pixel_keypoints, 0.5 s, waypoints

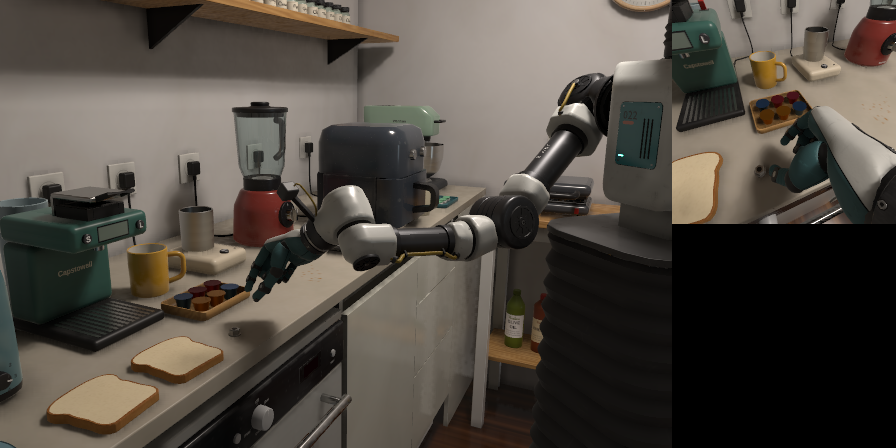R -143 114 974, -55 83 -6, -43 -22 88, 19, tips 15 23 124, 15 71 125, 7 43 74, -10 40 66, -21 39 59. Camera 410, 0 -97 -23

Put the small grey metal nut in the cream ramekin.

R440566497405659487396645490t500500500i500500500m500500500r500500500l501500499
